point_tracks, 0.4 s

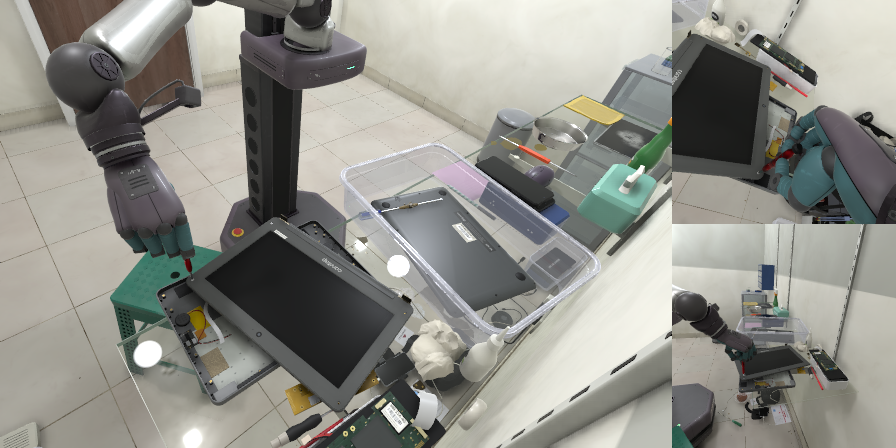R -215 36 514, 0 71 71, 56 58 -59, 1, tips 18 35 106, 19 55 108, 7 45 63, -11 44 56, -22 42 51. Camera 503, 12 -71 -70
0: (151.5, 181.5, 0.429)
1: (179.7, 244.2, 0.520)
2: (184.4, 253.4, 0.508)
3: (0.018, 0.035, 0.106)
4: (0.019, 0.055, 0.108)
5: (0.007, 0.045, 0.063)
6: (-0.011, 0.044, 0.056)
7: (-0.022, 0.042, 0.051)

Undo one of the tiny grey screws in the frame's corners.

0: (151.3, 178.0, 0.427)
1: (180.0, 241.9, 0.517)
2: (182.4, 251.5, 0.505)
3: (0.019, 0.040, 0.104)
4: (0.020, 0.050, 0.105)
